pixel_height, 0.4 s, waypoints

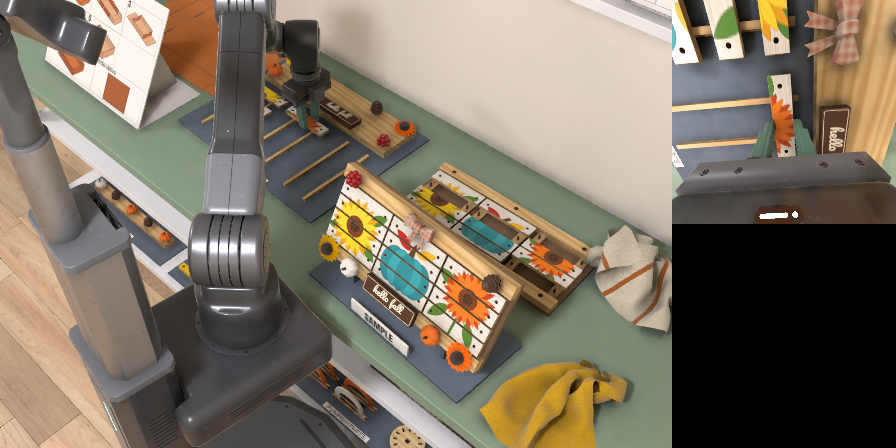R -88 1199 1460, 1 100 -1, 72 0 69, 27. Base. Camera 1229, -1 73 68, 100 2 0

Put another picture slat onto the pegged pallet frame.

R307106065500500500473
